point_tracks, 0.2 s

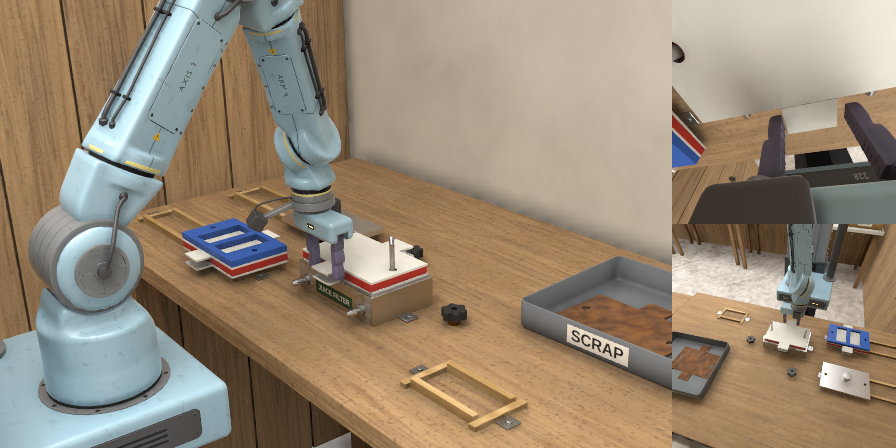R -30 57 1458, 6 93 36, 57 26 -78, 53. Base. Camera 634, -5 -94 -35
0: (310.2, 186.6, 1.416)
1: (303.1, 252.6, 1.487)
2: (329.0, 266.0, 1.430)
base: (0.000, 0.000, 0.000)

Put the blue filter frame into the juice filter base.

0: (300.4, 172.9, 1.427)
1: (293.9, 239.0, 1.498)
2: (319.2, 251.8, 1.441)
